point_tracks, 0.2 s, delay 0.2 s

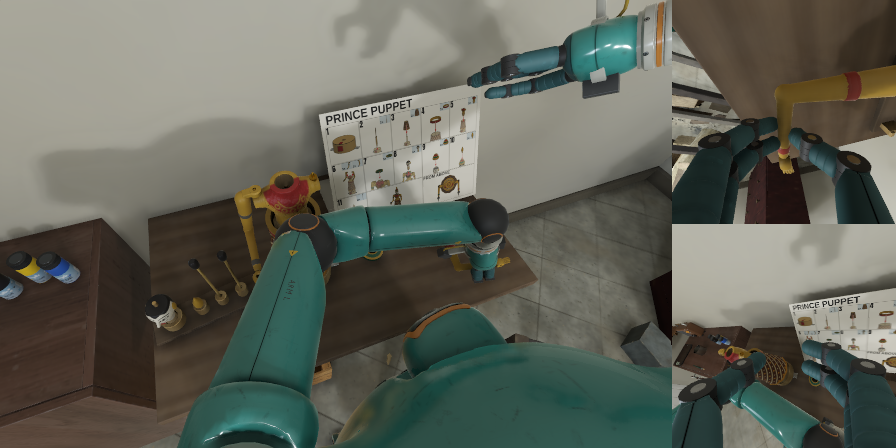R 206 -191 432, -70 -4 72, 71 -20 68, 37, tips 0 -27 145, 12 26 147, -12 26 146. L 323 92 730, 33 42 85, -3 -89 45, 8, tips 0 13 145, 12 -13 146, -12 -11 147. Base. Camera 709, 3 -57 -82
0: (604.4, 49.0, 0.346)
1: (480.0, 78.1, 0.413)
2: (496.2, 82.5, 0.451)
3: (0.000, -0.027, 0.145)
4: (0.012, 0.026, 0.147)
5: (-0.012, 0.026, 0.146)
10: (480.0, 244.4, 0.629)
11: (475.9, 257.6, 0.737)
12: (478.7, 269.3, 0.724)
13: (0.000, 0.013, 0.145)
14: (0.012, -0.013, 0.146)
15: (-0.012, -0.011, 0.147)
base: (0.000, 0.000, 0.000)

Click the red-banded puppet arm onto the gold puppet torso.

0: (604.5, 49.1, 0.346)
1: (480.0, 78.2, 0.412)
2: (496.2, 82.6, 0.451)
3: (0.000, -0.028, 0.145)
4: (0.012, 0.026, 0.146)
10: (460.7, 250.7, 0.611)
11: (469.1, 260.4, 0.712)
12: (468.9, 269.3, 0.706)
13: (0.000, -0.005, 0.135)
14: (0.012, 0.000, 0.140)
15: (-0.012, 0.006, 0.140)
